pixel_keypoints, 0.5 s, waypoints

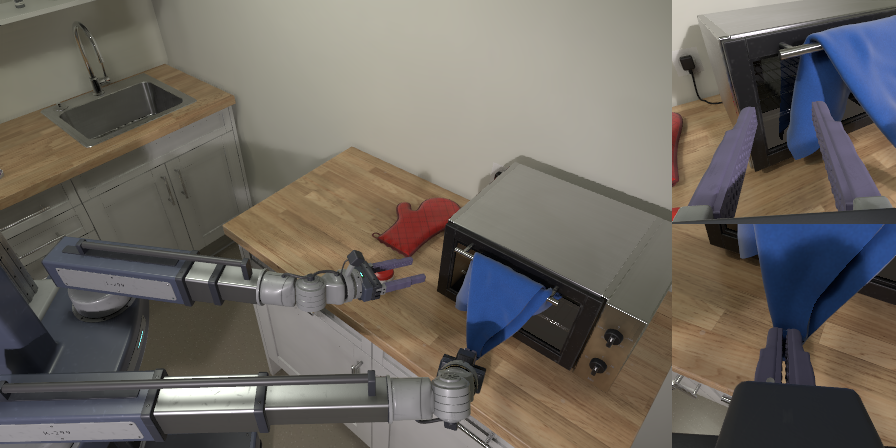R 280 275 1011, 39 -4 92, 90 25 -36, 3. L 170 101 1058, 93 -17 34, 37 59 -72, 46. Camera 1905, -5 -76 -65

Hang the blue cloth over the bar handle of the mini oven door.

R635700543635685538643690541 L527584500583582500569553500
